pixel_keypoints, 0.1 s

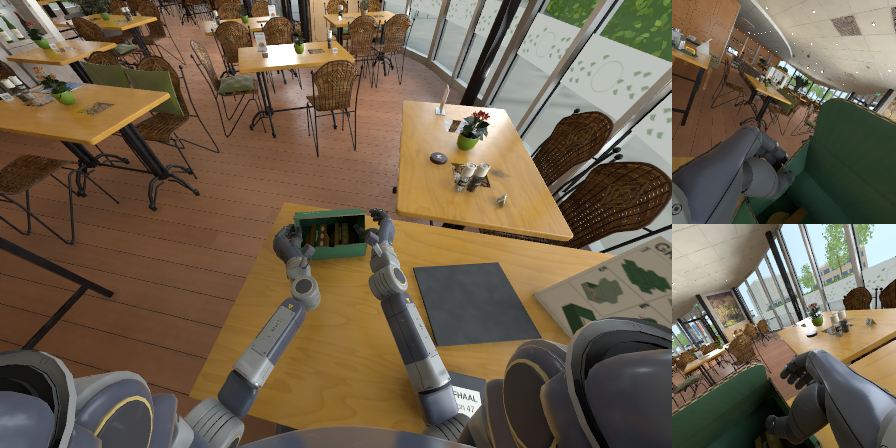R 91 -12 700, -52 -32 79, 75 -62 24, 55, tips 15 12 124, 21 82 125, 4 82 125, -12 80 122, -28 84 110. L -128 17 725, 23 -51 83, 94 34 -6, 0, tips 16 -41 124, 21 -56 125, 4 -53 126, -12 -48 120, -28 -50 109. Base. Head -3 52. Camera 696, 0 -62 -78

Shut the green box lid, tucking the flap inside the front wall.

R560502468524506484541477484t500495500i500504500m500504500r500505499l500502500 L443540504463509504458506504t496483493i500512495m501510494r500500500 B500500500 E500500
